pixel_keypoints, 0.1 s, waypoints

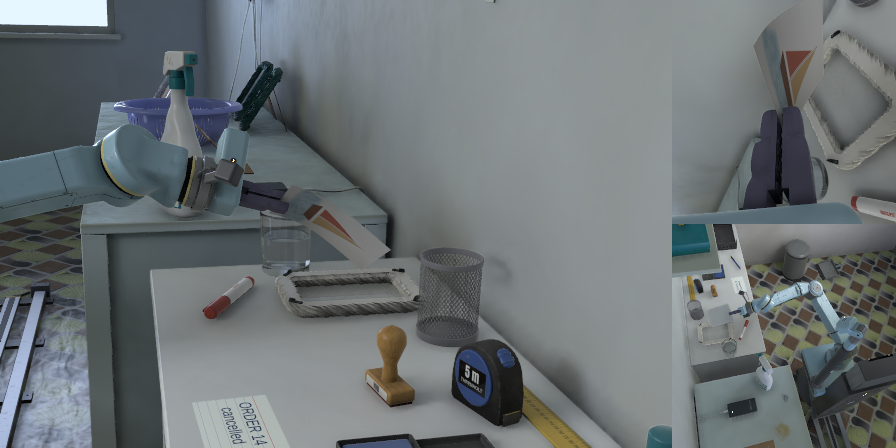R -73 -27 1075, 93 22 29, -9 91 -40, 1. Base. Camera 1207, 3 -96 -26

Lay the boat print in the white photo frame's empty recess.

R367430513458454511456473514 B499500500
